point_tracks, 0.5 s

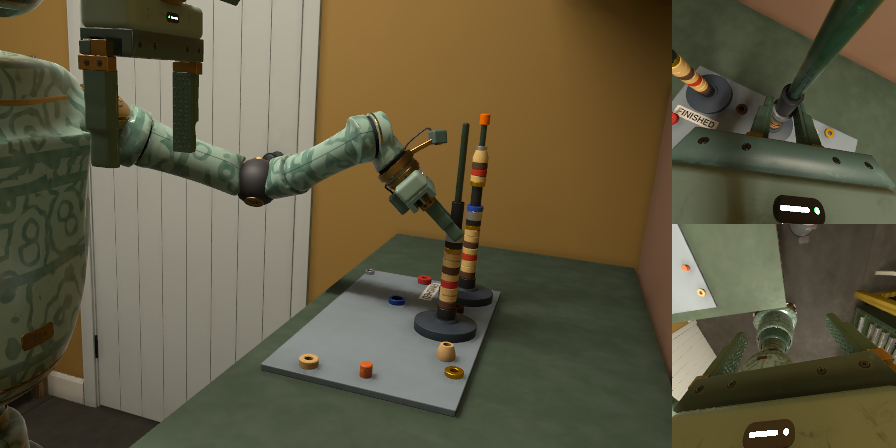R -163 -69 532, -6 97 24, -28 21 -94, 110. L 196 10 1016, 68 73 8, -12 22 -97, 29. Base. Camera 428, 6 -97 -24
0: (145.7, -1.3, 0.504)
1: (185.8, 138.1, 0.593)
2: (100.4, 151.7, 0.472)
10: (404.7, 176.2, 1.006)
11: (454.1, 232.6, 0.993)
12: (452.1, 225.9, 1.040)
base: (0.000, 0.000, 0.000)

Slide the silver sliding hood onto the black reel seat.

0: (146.3, -1.1, 0.504)
1: (186.3, 138.2, 0.594)
2: (101.0, 151.8, 0.472)
10: (405.5, 175.9, 1.005)
11: (454.8, 234.0, 0.984)
12: (452.2, 224.7, 1.048)
